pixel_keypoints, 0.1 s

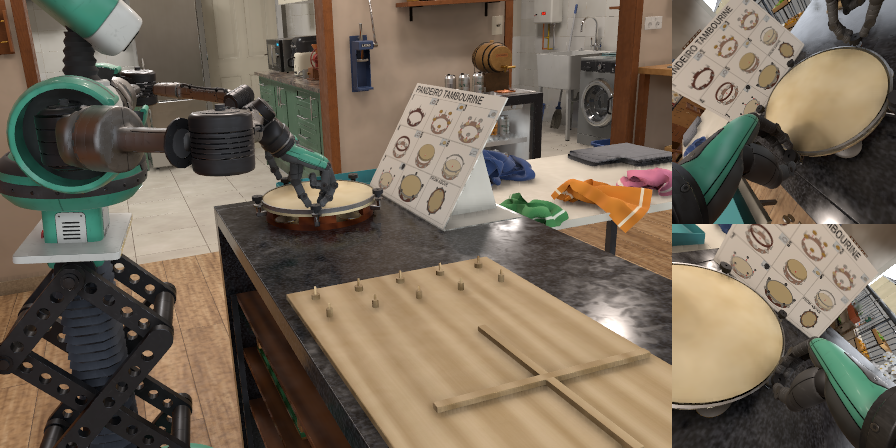R -46 -50 1394, 10 94 31, 94 -19 28, 14, tips 15 33 123, 23 61 125, 6 63 125, -10 41 60, -21 40 55. L -128 -124 1648, 9 95 29, -97 1 26, 16, tips 15 -30 124, 24 -62 126, 6 -60 125, -10 -42 60, -22 -41 54. Base. Camera 444, -6 -95 -30

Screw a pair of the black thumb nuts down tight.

R471383501473466504482464496t500503499i499499499m499496499r500500500l500500499 L443356501445425502452426500t501495499i499504499m500501500r500500500l501501501 B500500500
